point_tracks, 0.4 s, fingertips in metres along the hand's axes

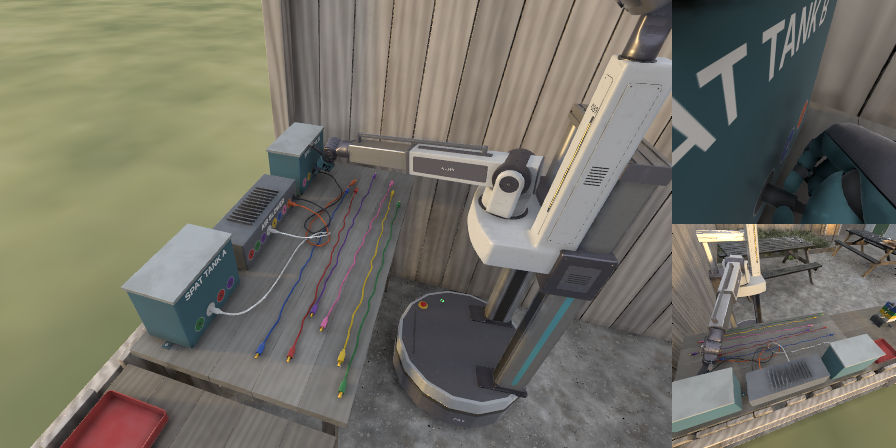R -95 -245 1696, -50 70 52, 25 -46 85, 0, tips 15 35 105, 19 62 104, 7 32 70, -8 29 64, -18 31 56. Base. Camera 902, 2 -78 -62
0: (327.4, 152.1, 1.633)
1: (314.6, 172.7, 1.687)
2: (315.9, 171.3, 1.704)
3 thumb: (0.015, 0.035, 0.105)
4 index: (0.019, 0.062, 0.104)
5 middle: (0.007, 0.032, 0.070)
6 ring: (-0.008, 0.029, 0.064)
7 little: (-0.018, 0.031, 0.056)
base: (0.000, 0.000, 0.000)

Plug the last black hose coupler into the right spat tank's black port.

0: (330.7, 147.9, 1.599)
1: (317.4, 169.7, 1.647)
2: (319.0, 167.6, 1.672)
3 thumb: (0.017, 0.026, 0.104)
4 index: (0.018, 0.069, 0.104)
5 middle: (0.007, 0.034, 0.081)
6 ring: (-0.008, 0.028, 0.071)
7 little: (-0.017, 0.031, 0.064)
